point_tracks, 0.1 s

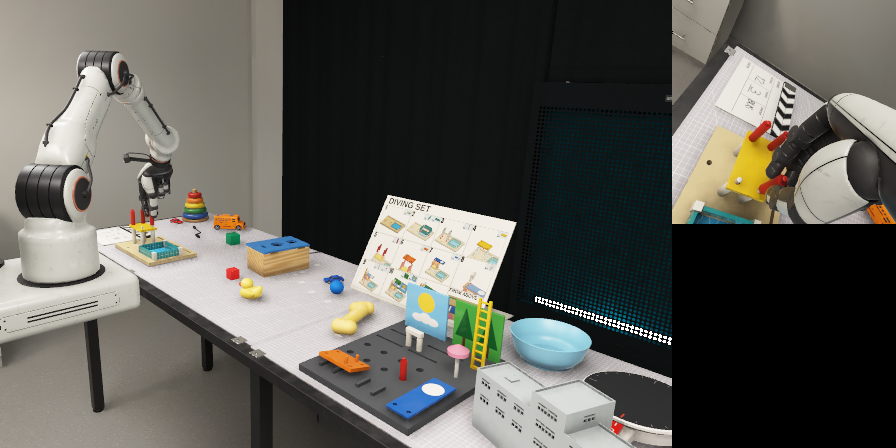R -634 -43 1881, 1 97 24, -55 -20 81, 3, tips 21 52 176, 34 79 178, 9 75 178, -14 59 85, -31 57 77. Base. Camera 587, 3 -97 -25
0: (147.7, 176.1, 1.852)
1: (151.9, 211.2, 1.871)
2: (150.1, 210.0, 1.890)
3: (0.021, 0.052, 0.176)
4: (0.034, 0.079, 0.178)
5: (0.009, 0.075, 0.178)
6: (-0.014, 0.059, 0.085)
7: (-0.031, 0.057, 0.077)
base: (0.000, 0.000, 0.000)

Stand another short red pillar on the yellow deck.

0: (147.6, 176.9, 1.852)
1: (151.7, 211.9, 1.873)
2: (150.1, 210.9, 1.890)
3: (0.022, 0.056, 0.175)
4: (0.033, 0.076, 0.177)
5: (0.009, 0.074, 0.177)
6: (-0.014, 0.059, 0.084)
7: (-0.030, 0.057, 0.076)
